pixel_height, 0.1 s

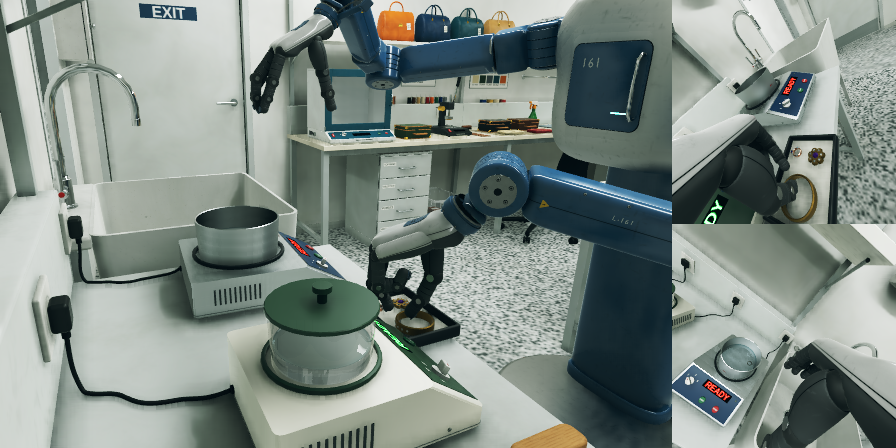R -85 67 1081, 0 100 0, -90 0 -43, 136, tips 21 -15 175, 30 148 177, 6 149 178, -18 150 173, -40 147 146. L 116 381 729, -6 100 3, 91 7 -41, 7, tips 22 -45 175, 22 -86 177, 9 -62 105, -14 -57 93, -30 -56 84. Camera 424, 0 31 95, 100 -2 0

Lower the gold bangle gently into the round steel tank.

R297103357500500500500 L398309031500500500499t500500501i500501501m499500500r500500501l501500501
